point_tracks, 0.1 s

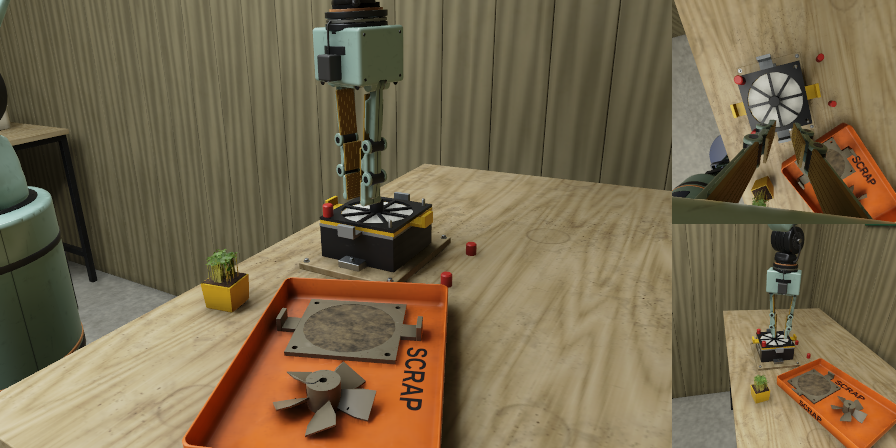R 40 -60 910, 5 93 35, 56 27 -78, 33. Base. Camera 408, -5 -94 -35
0: (358.2, 109.2, 0.868)
1: (350.7, 181.6, 0.931)
2: (370.8, 188.9, 0.889)
base: (0.000, 0.000, 0.000)

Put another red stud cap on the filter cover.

0: (390.6, 111.4, 0.841)
1: (381.3, 186.1, 0.904)
2: (403.5, 193.5, 0.862)
